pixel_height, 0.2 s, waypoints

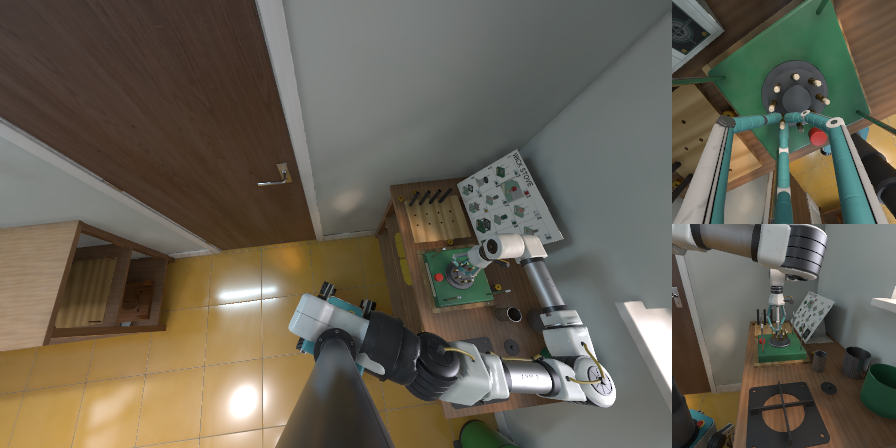R 519 1023 215, 0 100 0, -80 0 -59, 4, tips 0 -10 199, 6 3 199, -8 4 199. Base. Camera 1137, -1 93 37, 100 1 0

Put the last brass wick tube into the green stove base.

R458265112500500500496t500507498i493494497m508494496 B500500500
